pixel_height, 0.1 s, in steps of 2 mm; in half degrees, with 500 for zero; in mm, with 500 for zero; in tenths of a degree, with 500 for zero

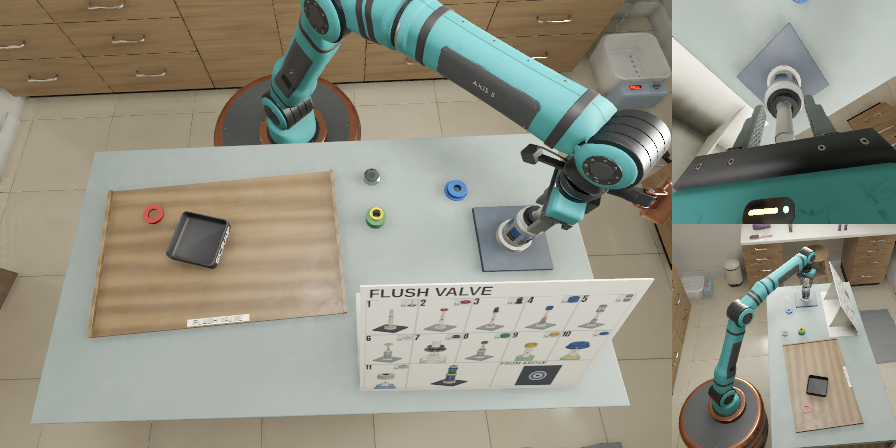R 366 666 277, 0 100 1, 43 -1 90, 54. Base. Camera 1688, -3 93 37, 100 3 0

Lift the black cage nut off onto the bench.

R539213511499541501500 B500500500
